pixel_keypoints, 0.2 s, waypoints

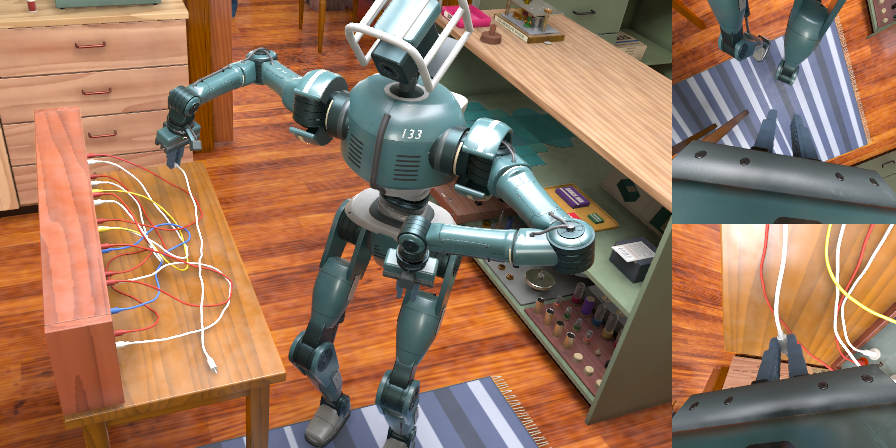R -433 -166 1904, -28 66 70, -63 42 -65, 11. L 160 157 1606, -1 65 76, 96 22 -18, 21. Base. Camera 1979, 7 -81 -58

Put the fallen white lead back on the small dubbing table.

R344374556346421551339423557 L574553500578605500561599500 B500500500
